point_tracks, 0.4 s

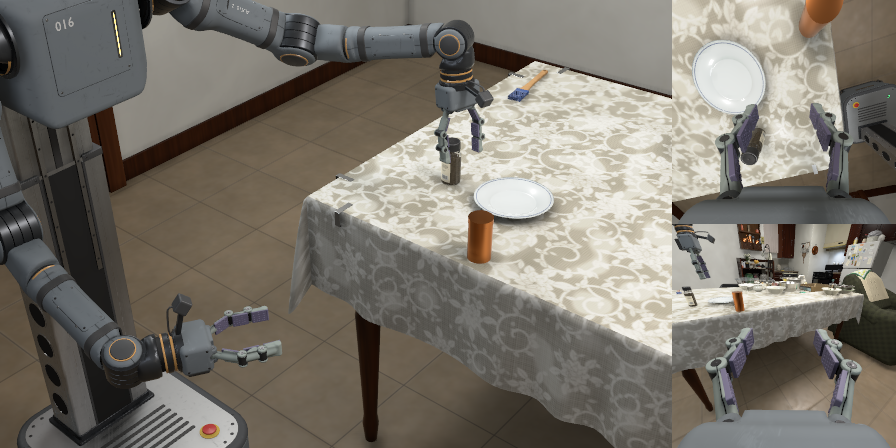R -110 172 1528, 96 -19 22, 29 51 -81, 80. L 254 -150 1926, 11 90 43, -85 32 -43, 70. Camera 1088, -4 -84 -54
0: (193.0, 346.1, 1.502)
1: (259.9, 311.9, 1.569)
2: (274.1, 349.2, 1.488)
10: (456.6, 92.7, 1.874)
11: (442.5, 155.4, 1.906)
12: (477.3, 143.0, 1.945)

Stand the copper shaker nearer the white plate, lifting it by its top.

0: (193.0, 346.2, 1.502)
1: (259.9, 311.9, 1.569)
2: (274.1, 349.2, 1.488)
10: (455.4, 107.6, 1.831)
11: (452.0, 173.7, 1.852)
12: (475.6, 155.4, 1.911)
